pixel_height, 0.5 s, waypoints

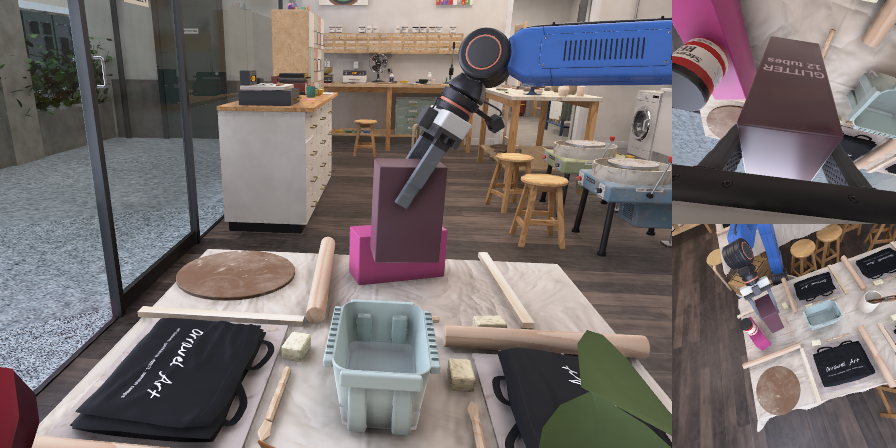R 119 231 900, -50 86 -2, 4 0 -100, 79. Camera 455, 0 31 95, 100 -1 0

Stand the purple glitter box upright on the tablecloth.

R398237139500505500494
